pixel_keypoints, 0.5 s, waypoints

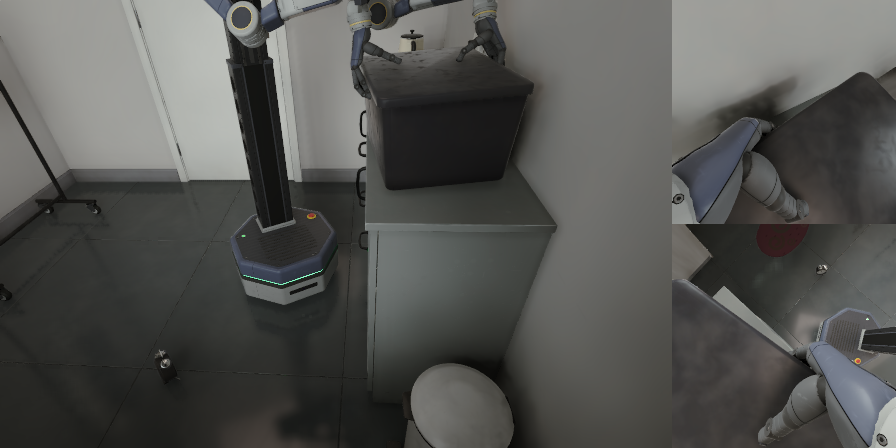R 129 -404 1015, 76 60 25, -65 71 27, 96, tips 15 -12 123, 21 106 124, 4 107 125, -12 107 122, -28 104 102. L 391 -429 1019, -54 84 10, -84 -54 -7, 96, tips 16 9 122, 21 -110 123, 4 -109 124, -12 -107 122, -28 -104 102. Camera 1353, -4 -81 -59

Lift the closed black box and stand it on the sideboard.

R519235503566249500542301500t500500500i500474505m500470502r501499501 L659225506618260505646297505t499499500i501518504m500536500r500517504l500500500
